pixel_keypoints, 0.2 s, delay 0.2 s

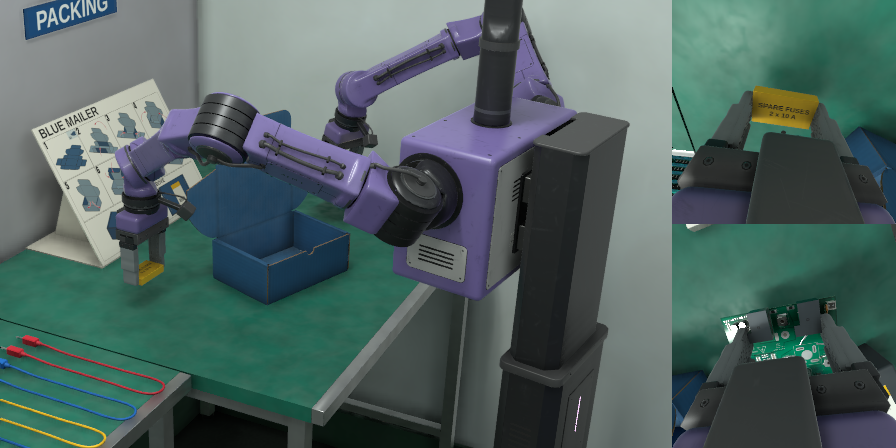R 2 -119 2336, -20 81 55, 72 -25 64, 82. L -353 83 1912, -4 91 40, 45 -34 83, 69. Base. Camera 929, 4 -91 -40

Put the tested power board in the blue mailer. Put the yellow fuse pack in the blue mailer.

R531352455503431457534417456 L362463479379544476346566482 B500500500
